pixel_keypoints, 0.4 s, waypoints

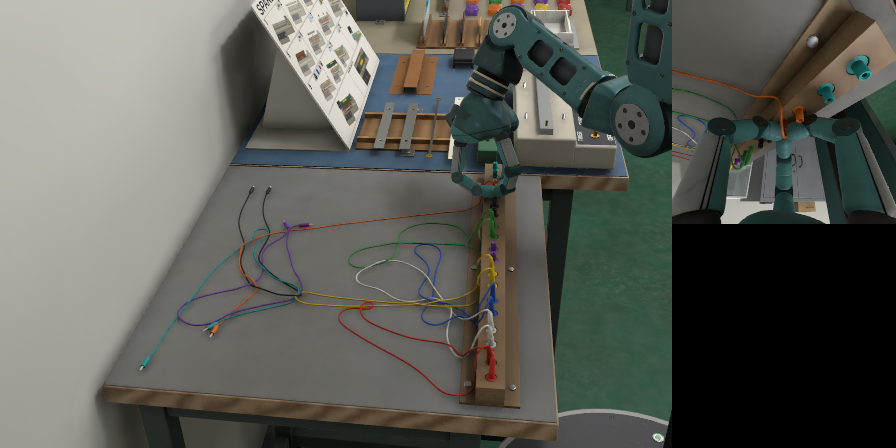R 246 -41 1234, 23 96 18, 96 -20 -17, 0, tips 0 -8 136, 9 5 135, -6 3 136. Base. Camera 677, -6 -84 -54

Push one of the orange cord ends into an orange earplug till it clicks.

R648322487656442489669438489t500511491i484495488m515492485 B501500500
